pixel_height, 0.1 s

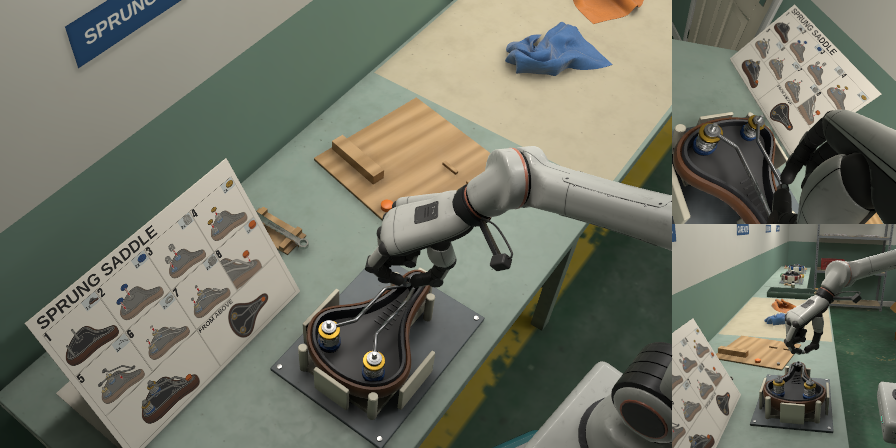R 112 1105 778, -3 100 1, -99 -3 11, 0, tips 25 52 154, 26 82 157, 9 62 95, -14 59 85, -30 58 77. Base. Camera 1256, 0 77 63, 100 1 0

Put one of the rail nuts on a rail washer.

R393304157498491501500t500501499i500499499m500500500r500500500l501500500 B500500500
